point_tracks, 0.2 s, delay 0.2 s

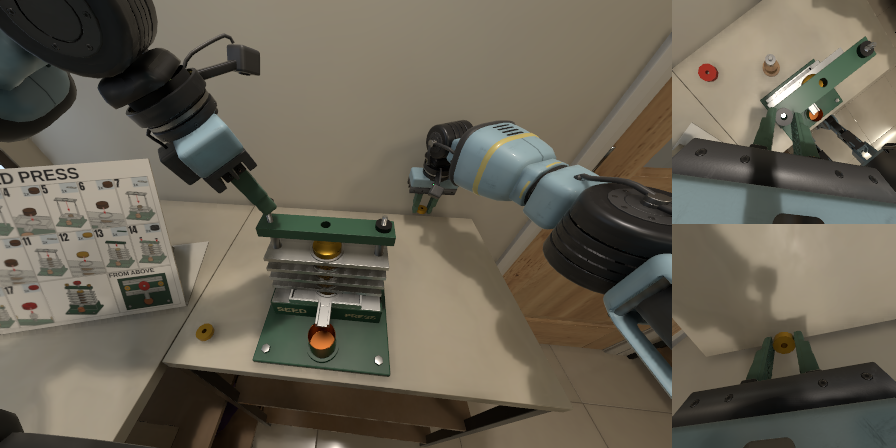R 244 -45 634, 2 65 76, -100 -6 7, 28. L -104 -35 311, 31 54 78, 57 55 -61, 23. Base. Head 5 42. Camera 450, 0 -74 -67
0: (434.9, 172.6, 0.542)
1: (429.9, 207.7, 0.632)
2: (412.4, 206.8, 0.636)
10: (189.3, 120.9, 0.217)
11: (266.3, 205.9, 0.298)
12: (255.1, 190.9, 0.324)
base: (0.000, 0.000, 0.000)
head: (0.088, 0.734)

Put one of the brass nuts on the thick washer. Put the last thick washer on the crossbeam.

0: (435.0, 172.4, 0.542)
1: (428.2, 207.5, 0.633)
2: (414.2, 206.8, 0.635)
10: (191.8, 126.9, 0.221)
11: (265.7, 207.3, 0.305)
12: (257.2, 195.9, 0.325)
